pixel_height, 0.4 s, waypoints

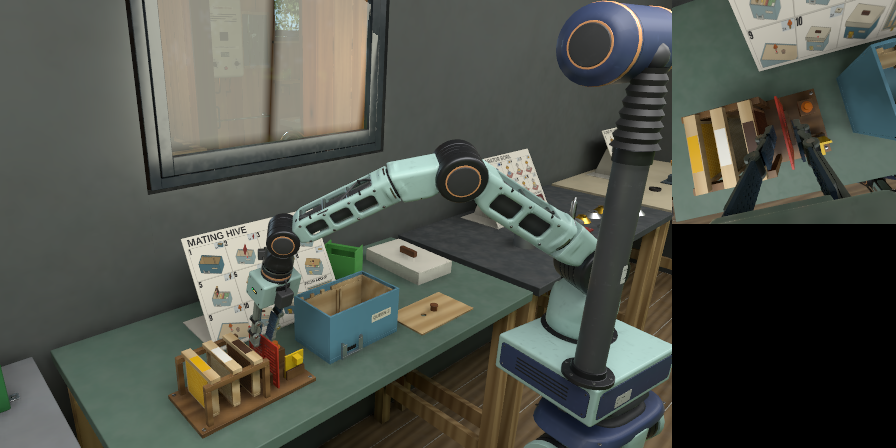R -156 633 1019, -21 94 25, 76 -1 65, 30. Base. Camera 760, 0 34 94, 100 -1 0

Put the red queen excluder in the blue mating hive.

R263335119500500500500
